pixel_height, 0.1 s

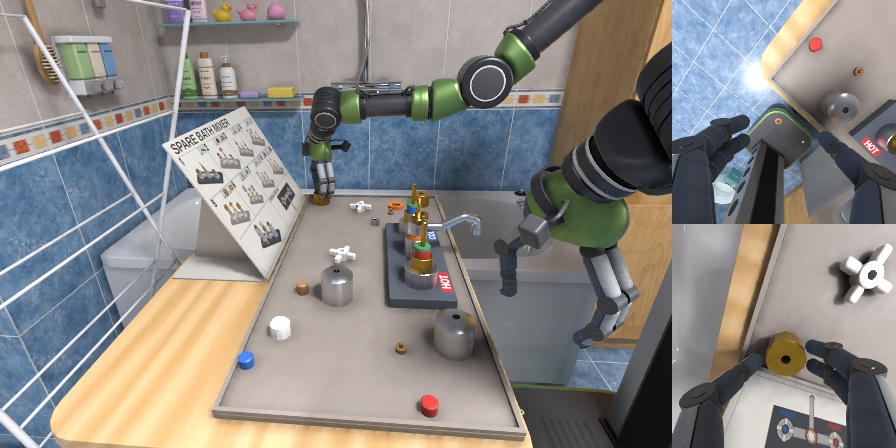R -50 358 974, 0 100 0, 36 0 -93, 47, tips 0 -32 146, 12 31 147, -12 32 147. L 224 263 334, 0 100 0, -53 0 85, 74, tips 0 46 145, 12 -45 146, -12 -45 147. Base. Camera 406, -1 43 90, 100 3 0

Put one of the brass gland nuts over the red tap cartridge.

R320191042500500500490t500506500i500494500m500495500 L546305143500500500501t500500500i500500500m500499500 B500500500
